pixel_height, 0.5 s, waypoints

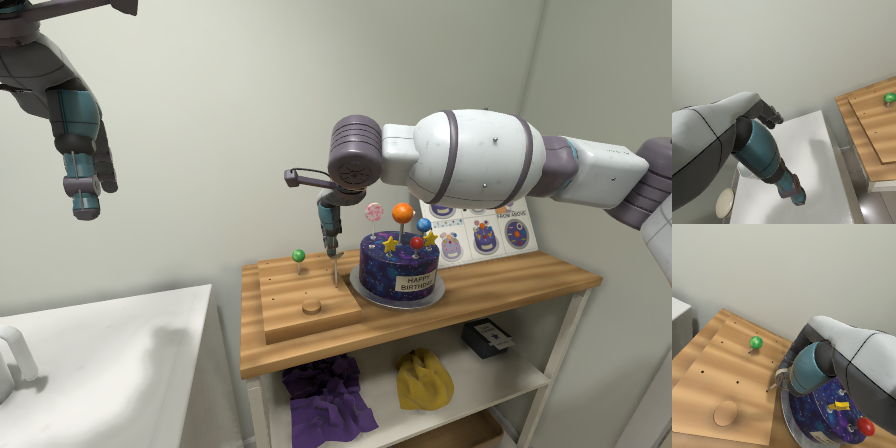R -12 253 537, -2 100 6, -15 -6 99, 0, tips 21 46 153, 25 69 154, 8 54 86. L -306 79 327, 0 100 0, 57 0 -82, 119, tips 21 14 152, 30 -130 154, 6 -130 154. Camera 402, 0 35 94, 100 0 0

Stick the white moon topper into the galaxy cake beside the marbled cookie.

R354201239499498502500t501510497i502490496m500501494 L093191323
